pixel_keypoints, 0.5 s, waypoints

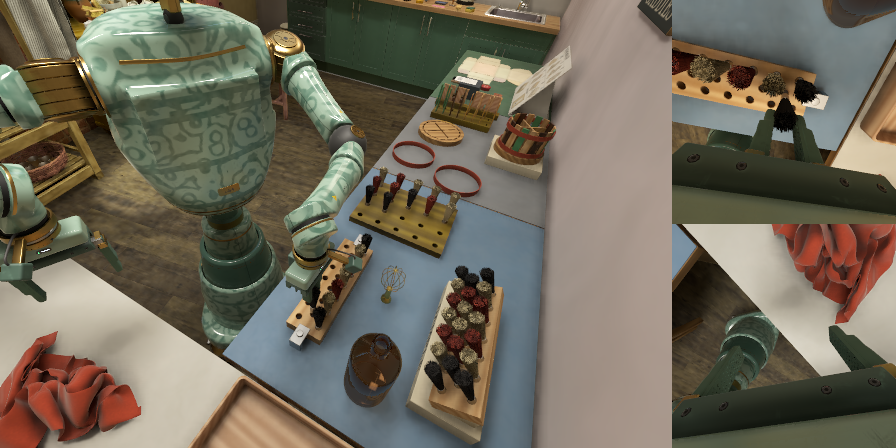R -477 102 560, -6 69 72, -82 38 -43, 110. L -54 147 660, -5 69 72, -48 61 -63, 24. Base. Camera 710, 6 -69 -72

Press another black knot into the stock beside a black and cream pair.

R203516500 L475552514473606524478596500 B500500500
